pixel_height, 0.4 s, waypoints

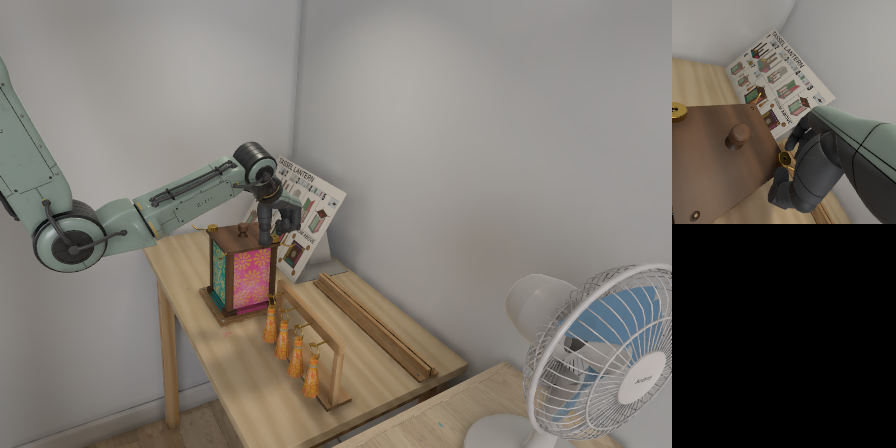R -101 465 965, 2 100 3, 39 -4 92, 18, tips 22 30 128, 23 82 130, 8 53 90, -13 48 79. Base. Camera 660, 4 39 92, 99 -10 0

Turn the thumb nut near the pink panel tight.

R275239194501436501499t500500500i500501500m500500500r500500500 B500500500
